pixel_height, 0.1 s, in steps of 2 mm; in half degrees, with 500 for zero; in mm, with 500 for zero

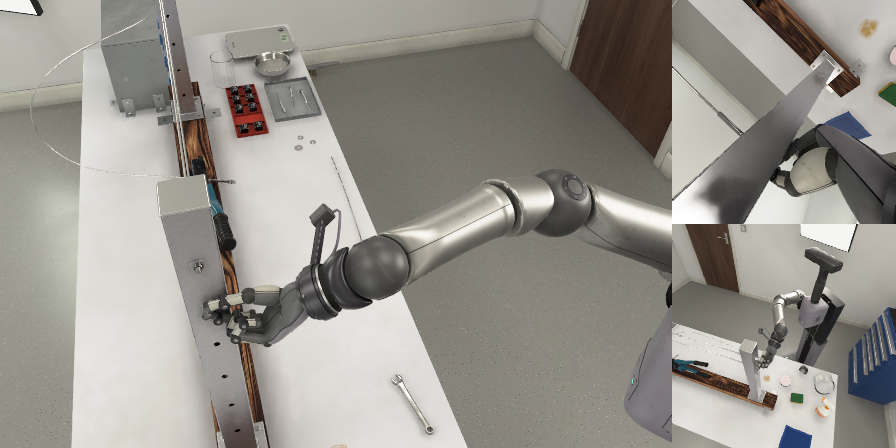R -148 605 459, -98 -16 -9, -16 99 -4, 0, tips 12 30 104, 13 49 105, 6 37 55, -8 34 49. Camera 1890, 0 71 70, 100 1 0

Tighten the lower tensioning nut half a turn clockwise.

R212307642493503526500t502509497i502488496m500500499r500501498
